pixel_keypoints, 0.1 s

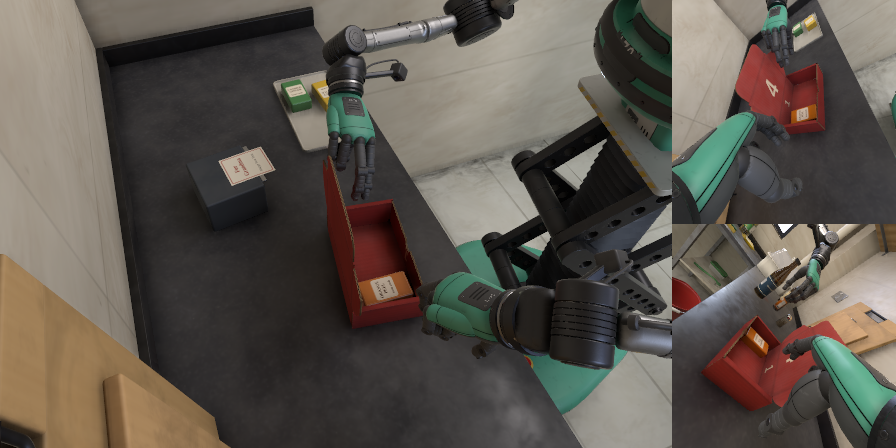R 24 -79 860, -17 87 46, 27 49 -83, 96, tips 15 -11 123, 24 104 125, 7 104 125, -10 40 66, -21 39 59. L 154 134 638, 0 61 79, 65 60 -46, 55, tips 15 -12 125, 24 -82 125, 7 -82 125, -10 -40 66, -21 -39 59. Base. Camera 743, 0 -61 -79

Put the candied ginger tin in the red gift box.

R519294532494374530514415538t500500500i500500500m500500500r500500500l500501500 Lt500499500i500500500m500500500r500500500l499500500 B500500500
